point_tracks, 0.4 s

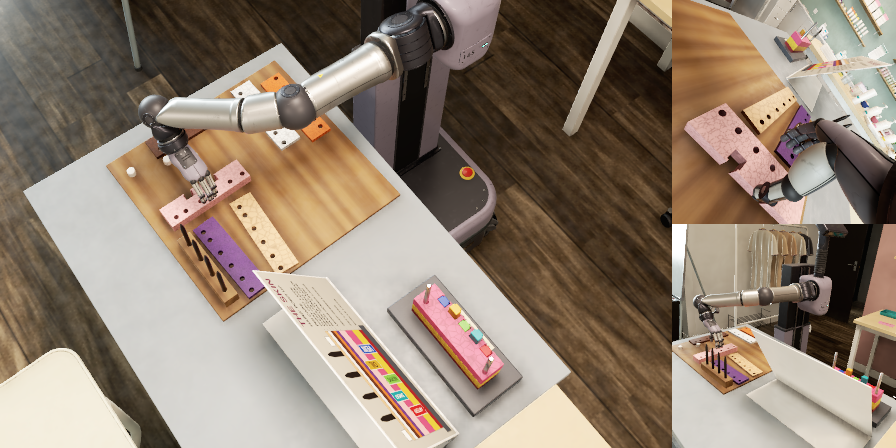R -295 -91 1731, 2 44 90, 62 70 -36, 64, tips 12 1 104, 18 78 105, 4 77 105, -10 78 103. Base. Camera 1576, -2 -45 -90
0: (191.2, 153.2, 1.623)
1: (190.8, 169.0, 1.746)
2: (212.1, 194.7, 1.716)
3: (0.012, 0.001, 0.104)
4: (0.018, 0.078, 0.105)
5: (0.004, 0.077, 0.105)
6: (-0.010, 0.078, 0.103)
base: (0.000, 0.000, 0.000)

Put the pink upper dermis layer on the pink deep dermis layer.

0: (191.0, 154.2, 1.626)
1: (190.4, 169.9, 1.749)
2: (211.6, 195.6, 1.718)
6: (-0.010, 0.078, 0.102)
